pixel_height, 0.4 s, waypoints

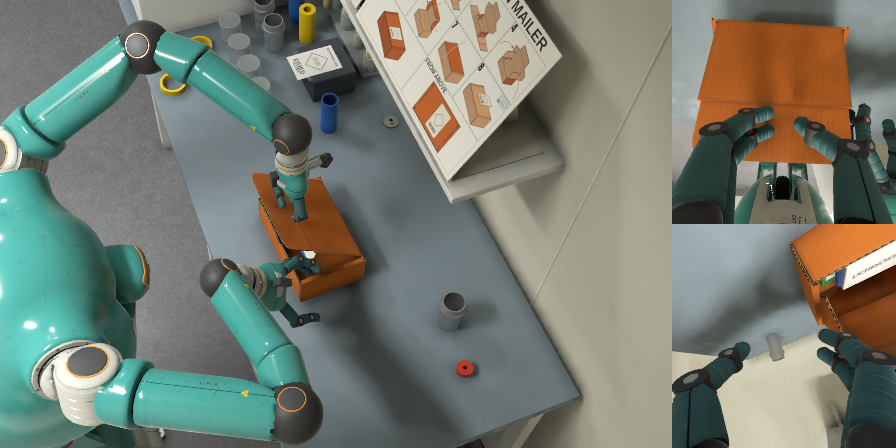R 13 1523 792, 69 68 25, -9 -26 96, 75, tips 0 -47 145, 12 45 146, -12 45 147. L -30 1456 945, -1 100 0, 42 0 -91, 21, tips 0 20 145, 12 -19 146, -12 -18 146. Base. Camera 1662, 3 85 53, 100 -4 0

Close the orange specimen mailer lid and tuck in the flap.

R337288144516537549501t500500500i500500500m500500500 L282224151500500500501t500499500i500500500m500499500 B500500500
